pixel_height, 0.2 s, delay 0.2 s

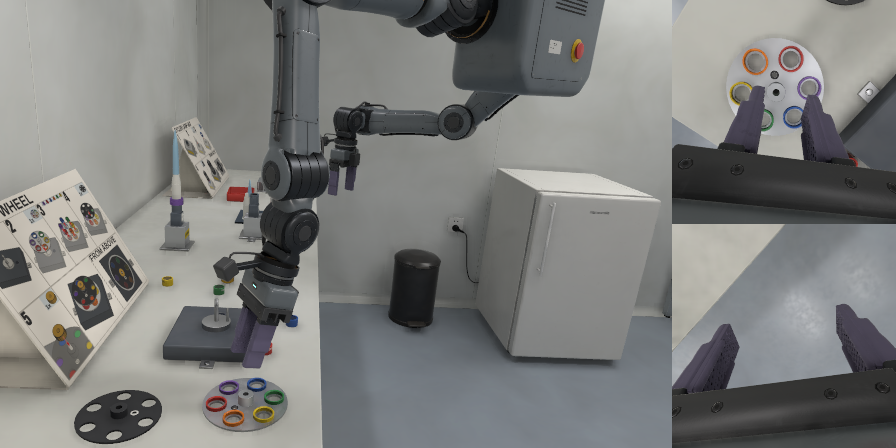R 40 349 1541, -3 100 -1, 50 2 87, 94. L -108 425 701, -26 95 -16, -53 -1 85, 37. Base. Camera 513, 2 29 96, 100 -7 0

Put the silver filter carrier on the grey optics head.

R340188164 L246376045505498490500 B500500500
